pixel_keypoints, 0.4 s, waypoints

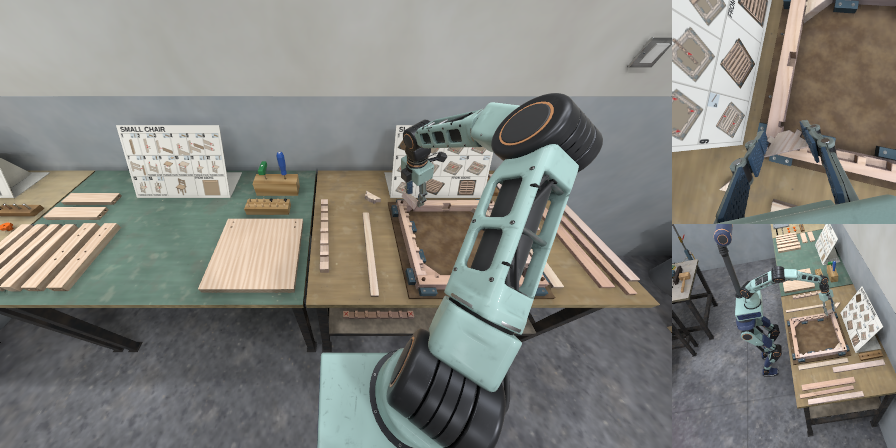R 304 -107 863, 25 51 82, 43 70 -57, 58. Base. Head 0 49. Camera 688, 0 -66 -75

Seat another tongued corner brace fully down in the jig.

R617448431612478421619497414 B500500500 E500499
